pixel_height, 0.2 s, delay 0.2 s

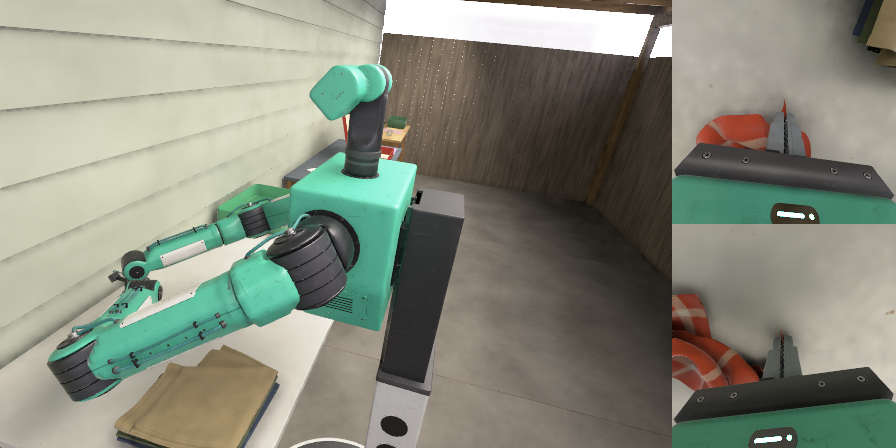R -522 832 997, 0 100 1, 18 -1 98, 2. L -441 831 866, 0 100 1, -24 1 -97, 2. Base. Camera 845, 4 40 92, 100 -10 0

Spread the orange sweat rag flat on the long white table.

R142318027500514500502 L149351027500503499503 B500500500
